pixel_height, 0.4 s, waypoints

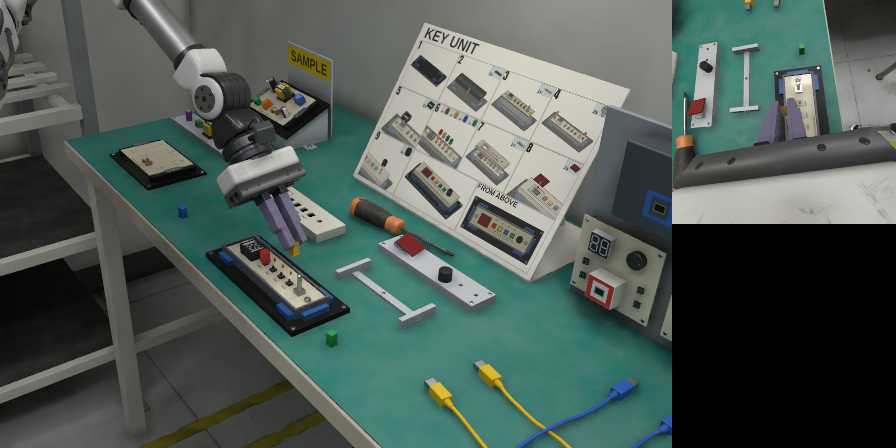R -49 525 887, 47 72 -51, -74 0 -68, 10. Base. Camera 602, 1 49 87, 100 -2 0

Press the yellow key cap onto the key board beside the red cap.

R271246059499513500490 B500500500
